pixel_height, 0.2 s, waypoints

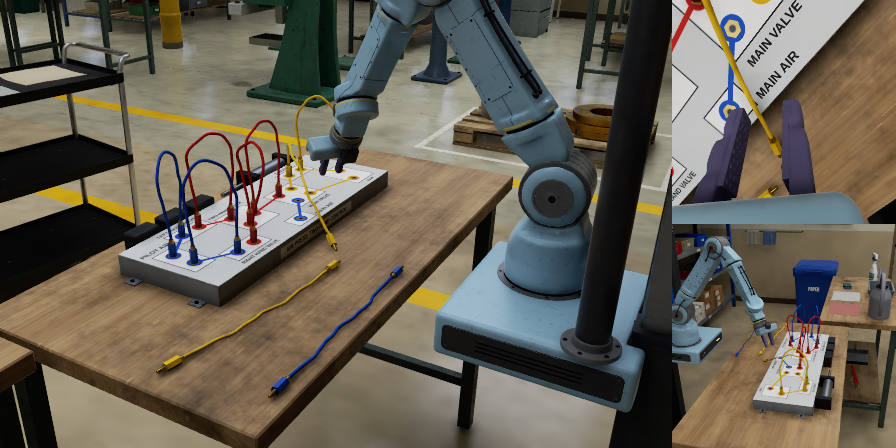R 5 535 1467, -20 87 45, 92 0 40, 26. Base. Camera 685, 0 42 91, 100 -1 0

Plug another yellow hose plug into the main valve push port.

R334175146488506495500 B500500500
